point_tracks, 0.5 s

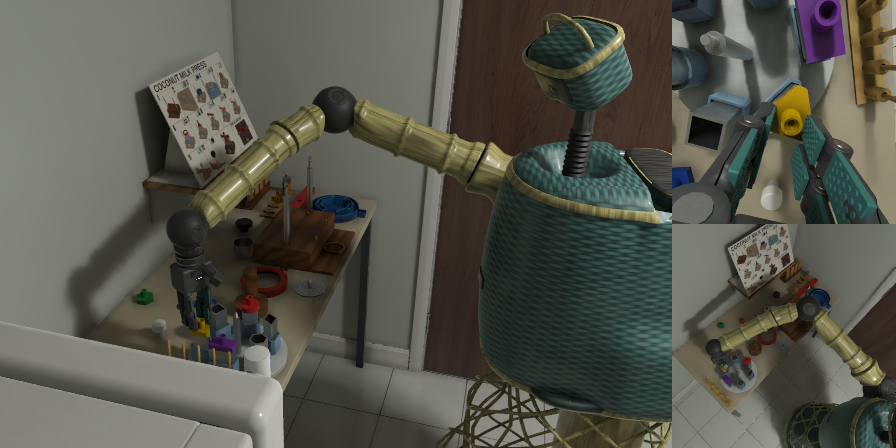R -323 216 1492, 0 89 45, -70 32 -64, 27. Camera 1005, 2 -89 -46
0: (190.9, 271.6, 1.438)
1: (204.4, 311.9, 1.507)
2: (187.1, 320.3, 1.477)

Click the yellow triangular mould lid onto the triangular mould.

0: (190.0, 265.3, 1.431)
1: (206.6, 304.6, 1.506)
2: (183.1, 315.8, 1.465)
